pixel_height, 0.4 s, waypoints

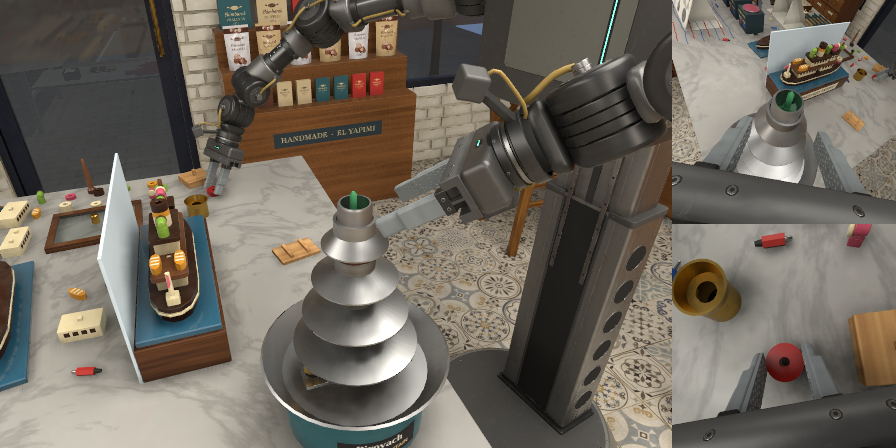R -339 592 1152, -35 88 -34, -70 0 71, 38. L 63 261 455, -76 58 28, 35 0 94, 68. Base. Camera 615, -1 53 85, 100 2 0

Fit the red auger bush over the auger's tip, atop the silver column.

R213173078500497500495 L439234361
